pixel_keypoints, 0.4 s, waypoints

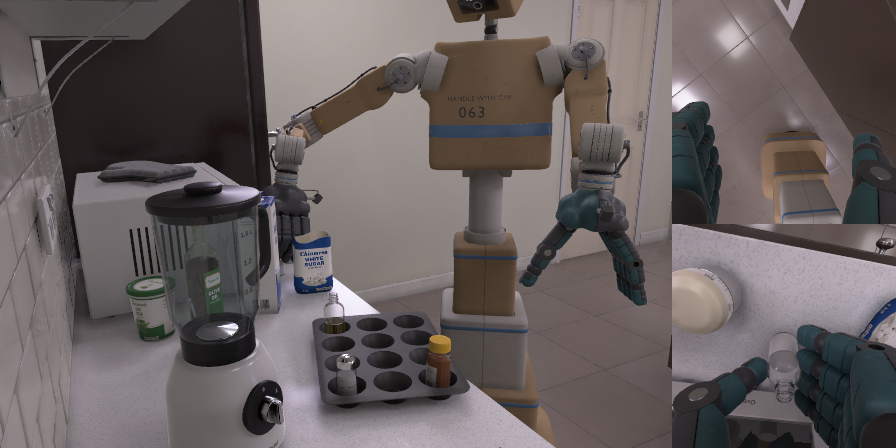R -156 70 1434, -14 98 15, 54 20 -82, 30, tips 0 -31 180, 43 25 183, 14 25 183, -14 25 183, -43 25 183. L 474 110 1056, -7 98 16, -98 -10 18, 156, tips 0 97 180, 43 -93 183, 14 -93 183, -14 -93 183, -43 -93 183. Camera 1409, -4 -97 -26

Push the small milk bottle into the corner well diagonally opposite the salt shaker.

R445459497437525492444529501t500526490i500488496m500488496r500488496l500488496 L751492500
